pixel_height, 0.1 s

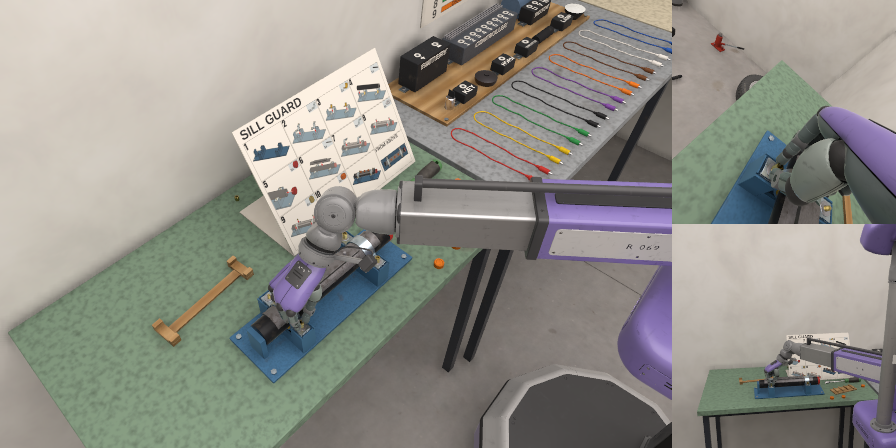R -79 845 506, 0 100 1, -70 0 -71, 0, tips 15 39 122, 16 60 122, 7 32 70, -8 28 65, -17 31 56. Base. Camera 929, -2 75 66, 100 2 0

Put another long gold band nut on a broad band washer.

R300320083t501500499i501500499m500500502r500500503l500500503 B500500500
